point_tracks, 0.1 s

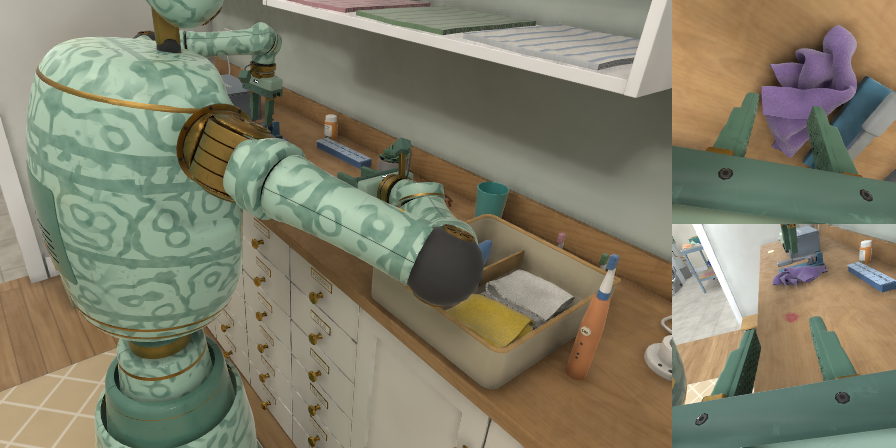R 37 -98 1048, -52 -31 79, 85 -24 47, 46. L -210 -299 1462, -11 85 52, -76 -40 51, 46. Base. Camera 600, 3 -87 -49
0: (389.5, 189.7, 0.952)
1: (339.5, 177.7, 1.032)
2: (366.8, 171.1, 1.063)
10: (261.8, 73.9, 1.400)
11: (252.4, 113.1, 1.479)
12: (268.5, 120.1, 1.445)
base: (0.000, 0.000, 0.000)

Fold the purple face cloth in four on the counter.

0: (389.4, 189.6, 0.952)
1: (339.4, 177.6, 1.032)
2: (366.8, 171.1, 1.063)
10: (268.1, 78.5, 1.417)
11: (256.5, 116.7, 1.492)
12: (273.8, 123.3, 1.469)
